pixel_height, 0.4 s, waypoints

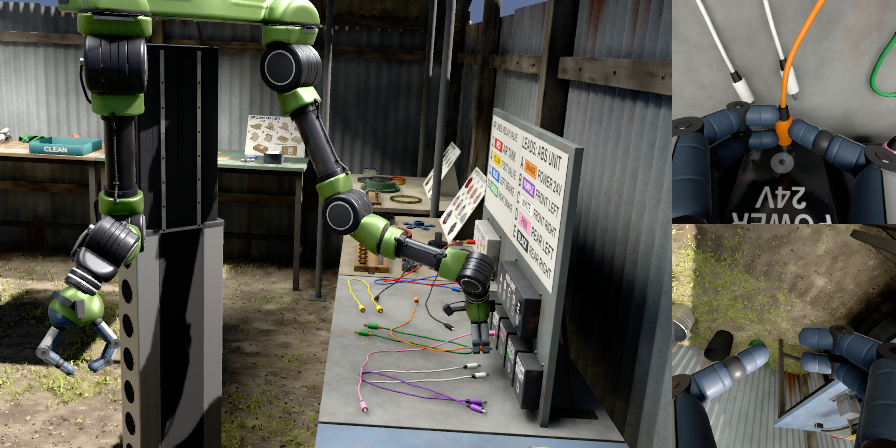R -417 573 1148, 13 97 -23, 87 0 50, 24, tips 0 -21 130, 12 20 130, -12 20 130. L 391 713 1643, 15 99 -2, 14 0 99, 6, tips 0 12 129, 12 -12 130, -12 -11 130. Base. Camera 766, 1 24 97, 100 -5 0

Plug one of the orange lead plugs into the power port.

R081373194500500500501t500499500i500500500m500500500 L482350054501501499494t500486492i500515490m500516487 B500500500
